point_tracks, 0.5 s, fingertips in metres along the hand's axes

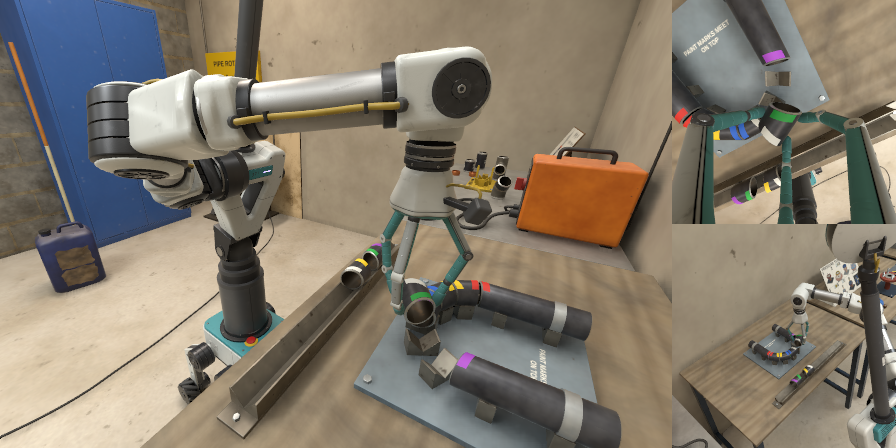R 112 114 460, -2 92 39, -100 -2 1, 49, tips 0 -38 199, 21 17 198, -21 17 198. Camera 392, 2 -92 -39
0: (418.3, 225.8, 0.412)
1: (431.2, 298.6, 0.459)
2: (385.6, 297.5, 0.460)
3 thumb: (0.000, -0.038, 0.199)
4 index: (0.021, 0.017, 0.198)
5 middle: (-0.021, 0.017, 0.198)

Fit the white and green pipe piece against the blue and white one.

0: (420.7, 241.5, 0.421)
1: (430.5, 310.6, 0.468)
2: (395.0, 310.3, 0.469)
3 thumb: (0.000, -0.022, 0.196)
4 index: (0.014, 0.008, 0.195)
5 middle: (-0.013, 0.008, 0.195)
